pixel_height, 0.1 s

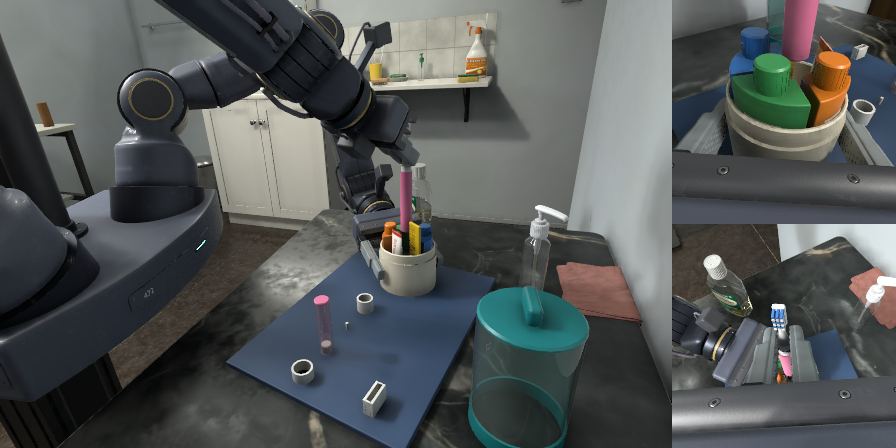R 87 146 552, 58 63 52, 67 0 -74, 10. L 91 323 550, 25 26 -93, -97 0 -26, 89. Base. Camera 365, -3 41 91, 100 8 0

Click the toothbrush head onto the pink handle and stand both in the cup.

R404161209502500498490 L407263043500500500492 B500500500
